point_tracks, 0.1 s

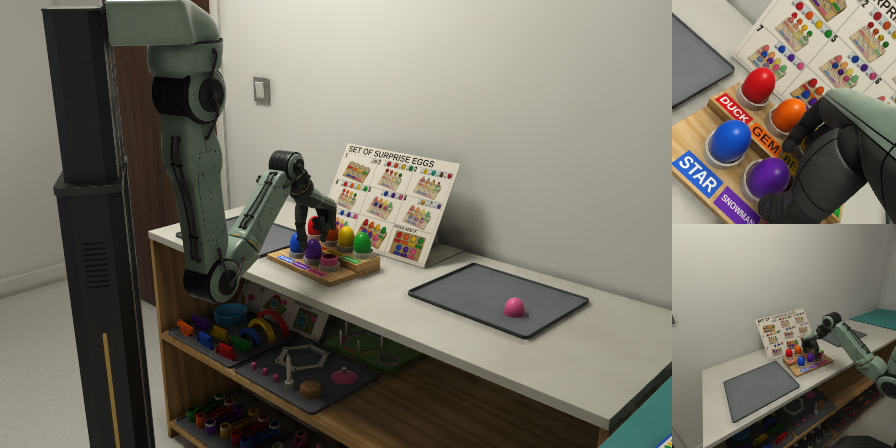R -59 42 1893, 1 95 31, 61 -25 75, 38, tips 20 16 148, 19 95 150, 8 52 84, -13 49 75. Camera 1468, -1 -95 -31
0: (312.3, 195.5, 1.856)
1: (306.0, 241.5, 1.871)
2: (319.8, 235.7, 1.915)
3: (0.020, 0.016, 0.148)
4: (0.019, 0.095, 0.150)
5: (0.008, 0.052, 0.084)
6: (-0.013, 0.049, 0.075)

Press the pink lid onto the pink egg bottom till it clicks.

0: (313.8, 187.1, 1.843)
1: (307.5, 233.5, 1.858)
2: (321.3, 227.9, 1.902)
5: (0.008, 0.052, 0.088)
6: (-0.013, 0.049, 0.079)
